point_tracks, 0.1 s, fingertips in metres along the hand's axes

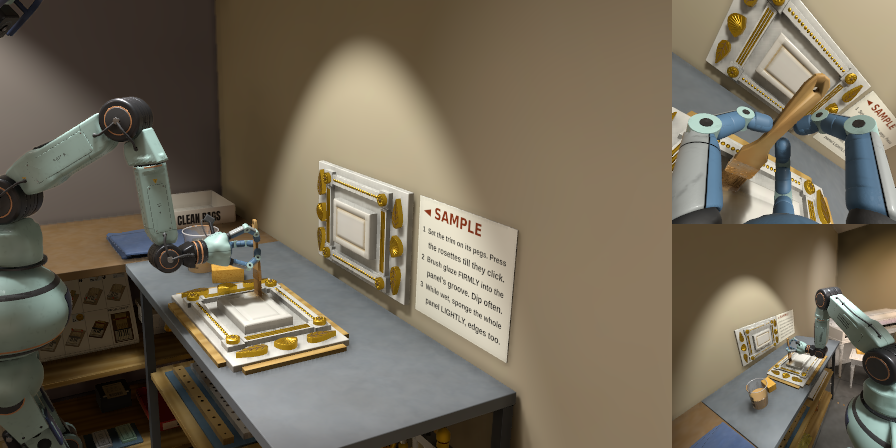R -206 54 1871, 87 -11 48, 48 7 -87, 23, tips 0 -22 132, 15 11 132, -17 8 132. Base. Camera 755, 1 -96 -27
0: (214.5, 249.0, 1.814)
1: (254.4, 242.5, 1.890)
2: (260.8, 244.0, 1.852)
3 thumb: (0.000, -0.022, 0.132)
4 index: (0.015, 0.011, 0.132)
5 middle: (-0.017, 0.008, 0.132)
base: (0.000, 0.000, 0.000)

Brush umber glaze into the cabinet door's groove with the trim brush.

0: (214.6, 249.2, 1.814)
1: (255.6, 243.0, 1.884)
2: (259.8, 243.9, 1.859)
3 thumb: (0.000, -0.017, 0.130)
4 index: (0.015, 0.006, 0.130)
5 middle: (-0.015, 0.006, 0.131)
